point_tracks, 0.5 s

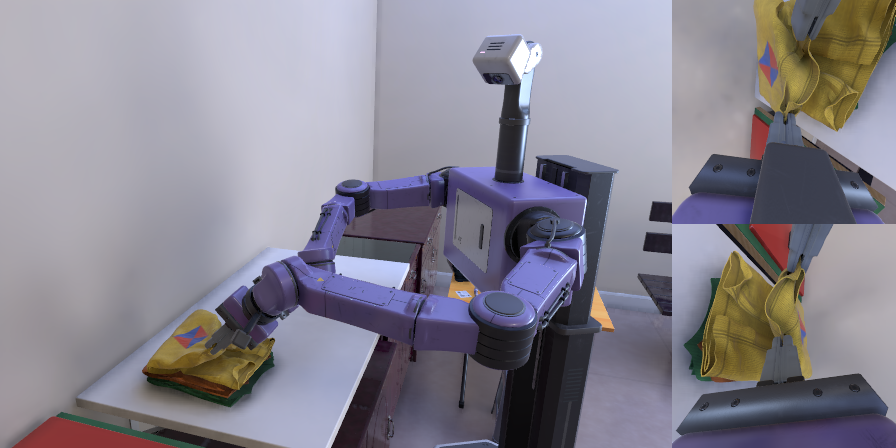R -202 205 1034, -77 58 -29, -47 -81 -35, 2. L -220 219 915, -67 59 45, 66 75 2, 4. Base. Camera 610, 0 -95 -30
0: (283.8, 286.2, 1.069)
1: (240.7, 325.5, 1.038)
2: (234.9, 317.6, 1.030)
10: (254.5, 309.4, 0.861)
11: (219.5, 347.5, 0.915)
12: (210.7, 337.6, 0.915)
base: (0.000, 0.000, 0.000)

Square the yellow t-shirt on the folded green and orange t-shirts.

0: (292.3, 281.4, 1.038)
1: (246.0, 317.4, 1.030)
2: (240.6, 309.9, 1.024)
10: (254.8, 310.5, 0.858)
11: (219.3, 346.2, 0.915)
12: (211.3, 336.4, 0.915)
